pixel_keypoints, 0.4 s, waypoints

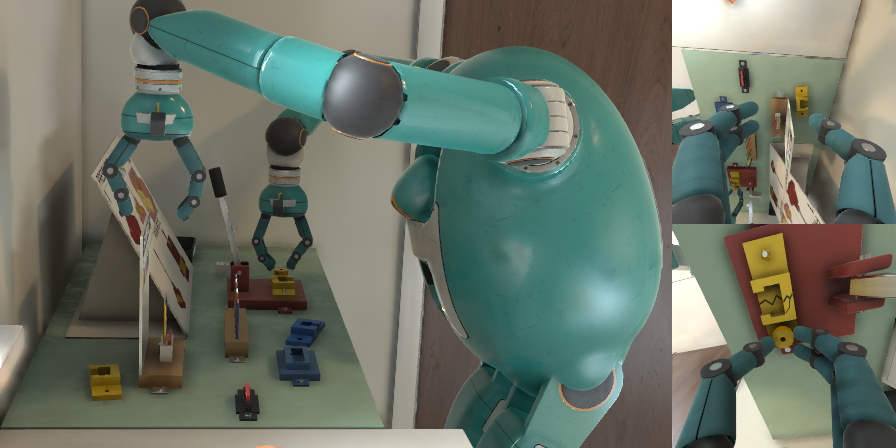R -102 69 1943, -5 97 22, -100 -6 2, 20, tips 0 -19 145, 12 18 147, -12 18 146. L -233 -24 1343, -6 97 23, -99 -3 -14, 56, tips 0 37 145, 12 -36 146, -12 -36 146. Base. Camera 566, 5 -97 -22

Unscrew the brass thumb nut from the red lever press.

R447459500449556493440549507t500500499i500500500m500500500 L322333500288469500351472500t500500500i500500500m500500500
